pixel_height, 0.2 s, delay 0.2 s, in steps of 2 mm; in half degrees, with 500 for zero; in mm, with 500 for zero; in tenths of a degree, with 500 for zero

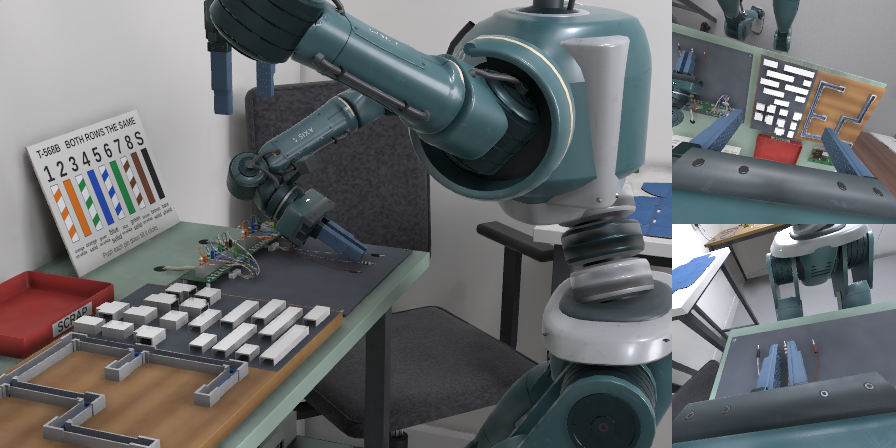R 35 550 1646, 82 50 -26, -31 0 -95, 11. L -108 250 1338, 0 100 0, -35 0 -94, 110. Base. Camera 1376, 0 29 96, 100 -1 0

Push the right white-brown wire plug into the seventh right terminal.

R359255409499498499500 L244094563 B500500500
